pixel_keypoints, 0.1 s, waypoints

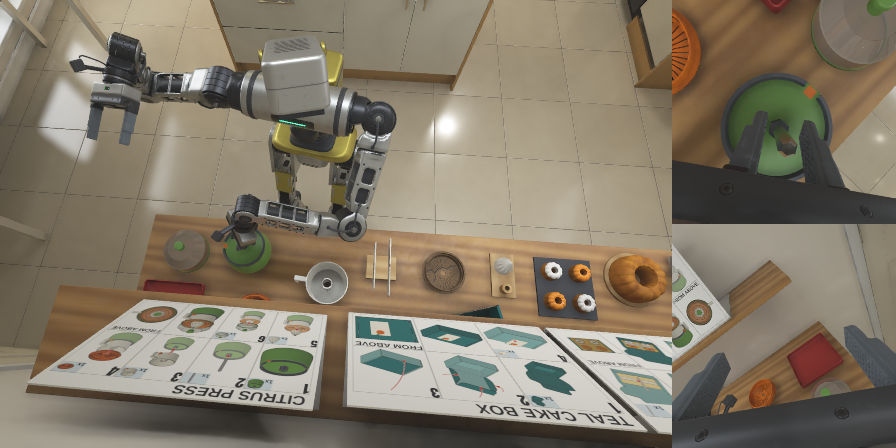R -537 -205 845, -21 98 2, -89 -20 41, 110. L -309 55 1120, -35 46 81, -47 -84 27, 32. Base. Camera 1222, 0 -32 -95

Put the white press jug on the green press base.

R283293500 L405496493397513493403534493 B500500500
